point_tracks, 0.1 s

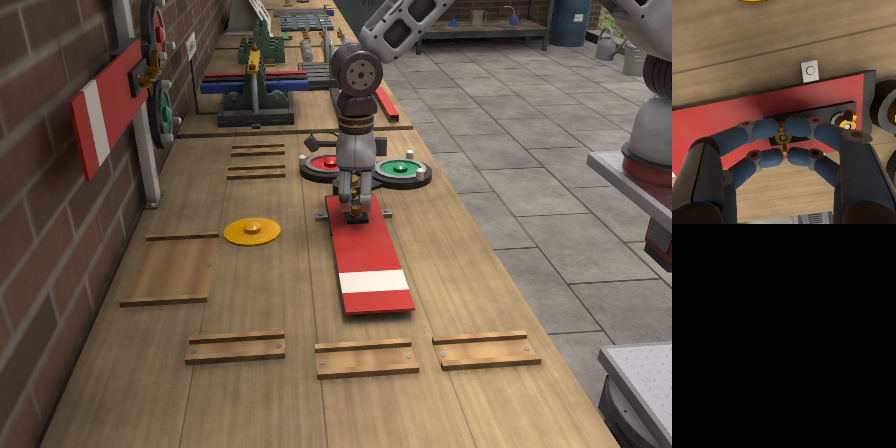R 37 -30 1082, 2 88 47, 8 -47 88, 5, tips 17 -13 130, 18 8 129, -18 11 131, -18 -9 130. Base. Camera 522, -1 -88 -47
0: (355.2, 144.7, 1.026)
1: (354.9, 209.8, 1.071)
2: (355.6, 203.9, 1.093)
3: (0.017, -0.013, 0.130)
4: (0.018, 0.008, 0.129)
5: (-0.018, 0.011, 0.131)
6: (-0.018, -0.009, 0.130)
base: (0.000, 0.000, 0.000)

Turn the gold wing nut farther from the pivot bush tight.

0: (358.3, 125.0, 1.010)
1: (357.7, 193.6, 1.050)
2: (358.6, 184.7, 1.084)
3: (0.018, -0.019, 0.130)
4: (0.018, 0.016, 0.130)
5: (-0.018, 0.019, 0.130)
6: (-0.018, -0.016, 0.130)
